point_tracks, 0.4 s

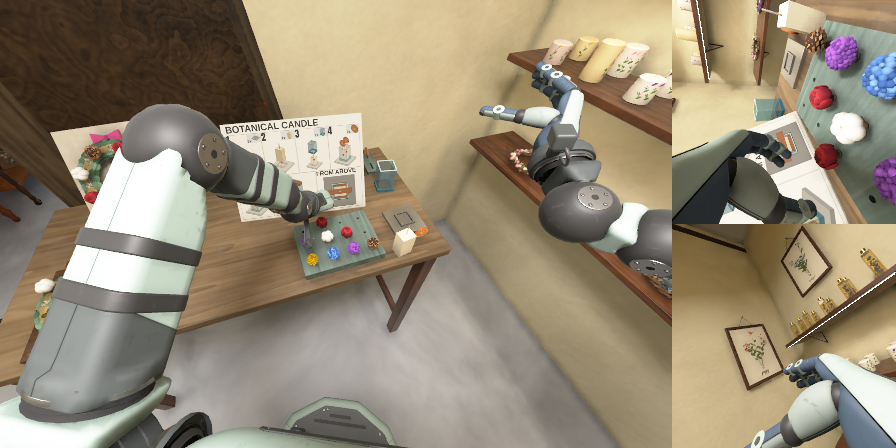R 262 -195 387, -50 -67 54, 80 -60 -1, 81, tips 13 -10 103, 18 89 104, 3 90 105, -11 90 102. L -57 -39 752, -32 17 93, -82 44 -36, 50, tips 12 -7 105, 20 -70 106, 5 -70 105, -9 -34 55. Base. Camera 674, 0 -63 -77
0: (599.0, 129.3, 0.321)
1: (485.9, 110.7, 0.387)
2: (541.1, 69.4, 0.386)
3: (0.013, -0.010, 0.103)
4: (0.018, 0.089, 0.104)
5: (0.003, 0.090, 0.105)
6: (-0.011, 0.090, 0.102)
10: (327.4, 198.8, 0.640)
11: (304.3, 214.6, 0.739)
12: (325.2, 204.3, 0.765)
13: (0.012, -0.007, 0.105)
14: (0.020, -0.070, 0.106)
15: (0.005, -0.070, 0.105)
16: (-0.009, -0.034, 0.055)
base: (0.000, 0.000, 0.000)

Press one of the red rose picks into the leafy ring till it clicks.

0: (598.7, 129.2, 0.321)
1: (485.7, 110.7, 0.387)
2: (540.9, 69.2, 0.386)
10: (334.3, 202.2, 0.656)
11: (310.9, 217.0, 0.756)
12: (331.3, 206.9, 0.781)
13: (0.012, -0.008, 0.105)
14: (0.020, -0.071, 0.106)
16: (-0.008, -0.034, 0.055)
